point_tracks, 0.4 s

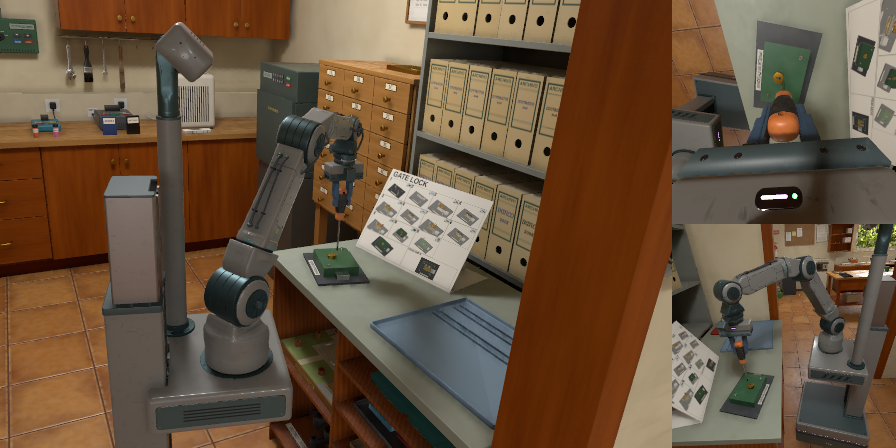R 17 -67 1700, -7 94 34, 88 -11 47, 32. Base. Camera 750, 7 -94 -35
0: (343.5, 162.1, 1.658)
1: (333.0, 201.5, 1.687)
2: (347.9, 200.0, 1.712)
base: (0.000, 0.000, 0.000)

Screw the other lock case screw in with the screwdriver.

0: (347.1, 160.7, 1.683)
1: (342.9, 200.8, 1.706)
2: (345.6, 196.9, 1.744)
